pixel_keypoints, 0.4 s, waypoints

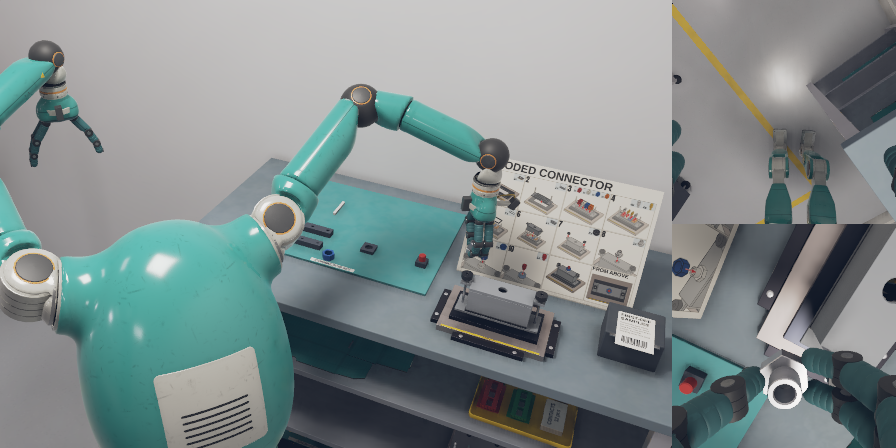R 316 52 1542, -5 84 54, 14 55 -83, 22, tips 0 -20 145, 12 19 146, -12 19 146. L -640 -169 1598, -4 84 55, 89 -22 40, 126, tips 0 75 145, 12 -74 147, -12 -74 147. Base. Camera 1031, 4 -84 -55

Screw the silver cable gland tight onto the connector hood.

R668497471654559468662569477t500522491i500482494m500483494 L222323500263385500199401500 B499500500
